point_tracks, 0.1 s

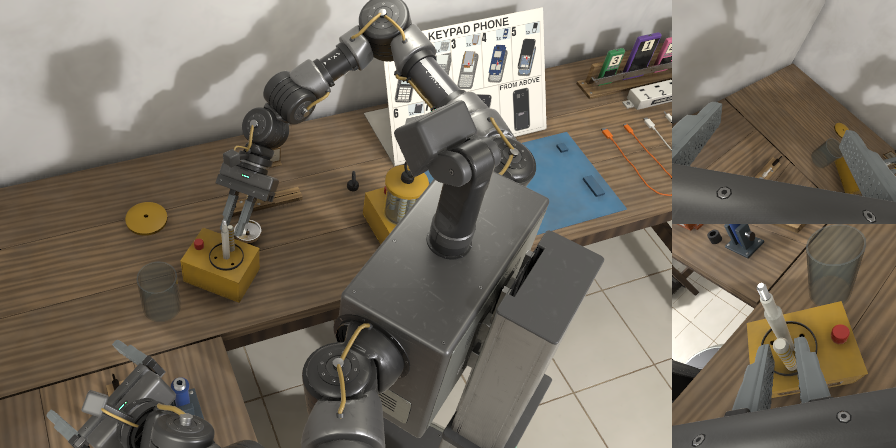R -207 7 1630, -33 94 6, -92 -33 20, 21. L -326 212 1086, -69 -26 67, 61 -70 36, 110. Base. Camera 1405, 7 -64 -77
0: (250.6, 169.5, 1.623)
1: (240.5, 230.0, 1.626)
2: (222.2, 223.2, 1.634)
10: (137.7, 420.5, 1.006)
11: (124.0, 345.4, 1.110)
12: (53.5, 421.3, 1.063)
base: (0.000, 0.000, 0.000)

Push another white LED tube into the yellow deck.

0: (256.8, 152.9, 1.624)
1: (247.1, 213.5, 1.628)
2: (227.6, 206.1, 1.638)
10: (138.0, 420.5, 1.006)
11: (124.3, 345.4, 1.110)
12: (53.9, 421.2, 1.063)
